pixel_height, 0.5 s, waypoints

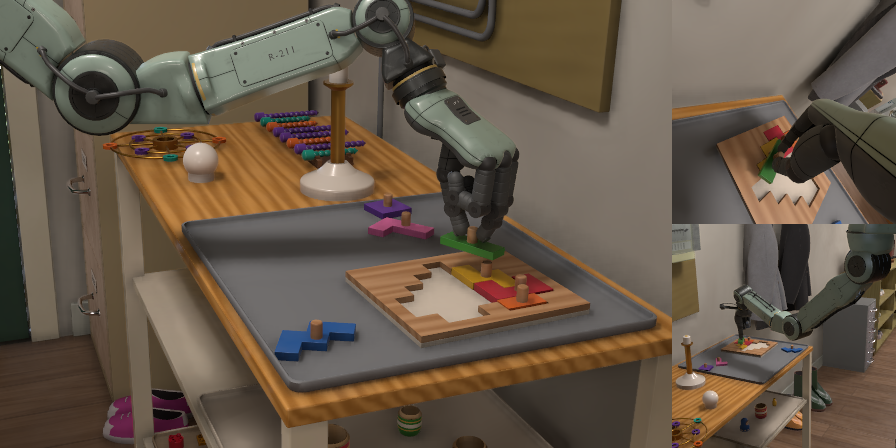R 169 398 1094, 0 100 1, 79 0 -61, 2, tips 20 41 148, 21 70 150, 8 53 87, -13 48 77. Camera 478, 0 34 94, 100 -1 0

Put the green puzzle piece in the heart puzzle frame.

R470243077499546501498t500502500i501498500m500500500r500500500
